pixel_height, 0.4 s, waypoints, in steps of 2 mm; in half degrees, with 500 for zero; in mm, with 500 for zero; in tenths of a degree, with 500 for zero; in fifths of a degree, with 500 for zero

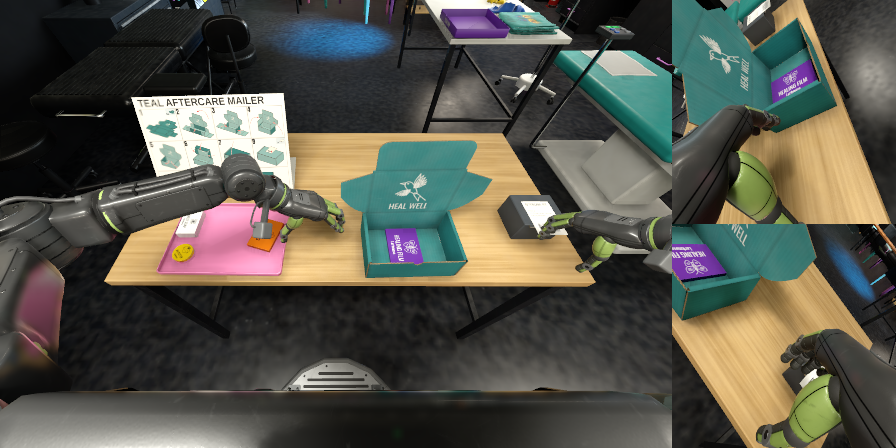R 499 487 278, 0 100 0, -42 0 91, 76, tips 15 1 124, 21 92 125, 4 92 126, -12 93 122, -27 93 108. L -55 503 331, 0 100 0, -97 1 -25, 96, tips 15 21 117, 21 -114 121, 4 -116 120, -13 -117 116, -27 -109 99. Base. Head 0 54. Camera 1431, 0 81 58, 100 0 0

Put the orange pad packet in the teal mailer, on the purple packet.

R562249472500500500499t500500500i499501501m500500500r500500500l500501500 L284231460499474500500t500501500i500496497m500500500r500500500l499496497 B500500500 E500500
